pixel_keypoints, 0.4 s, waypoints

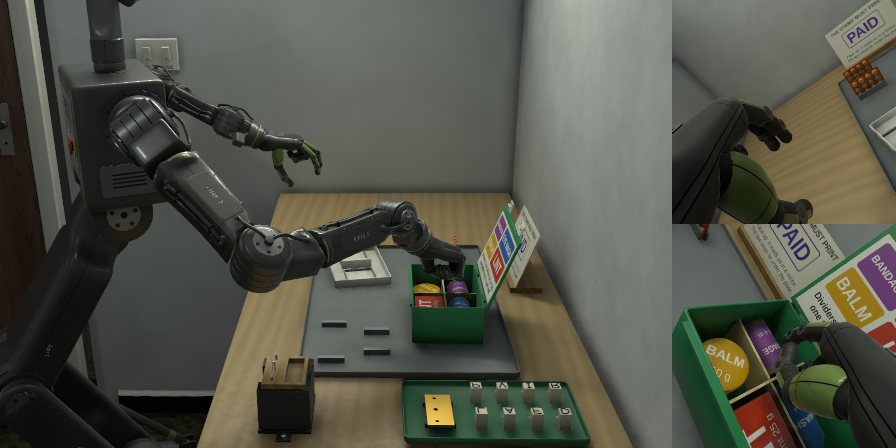R 212 132 1642, 12 92 38, 84 -30 46, 0, tips 33 78 95, 29 109 122, 5 40 64, -10 38 59, -22 37 55. L -81 -121 2021, 43 84 34, -90 42 11, 58, tips 15 -10 124, 24 -83 125, 6 -83 125, -10 -40 66, -21 -39 60. Base. Camera 778, -2 -93 -35

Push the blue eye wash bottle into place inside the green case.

R593523475594613464603610463t500500500i500500500m500500500r500500500l500500500 L445363500t500501500i500500500m500500500r500500500l500500499
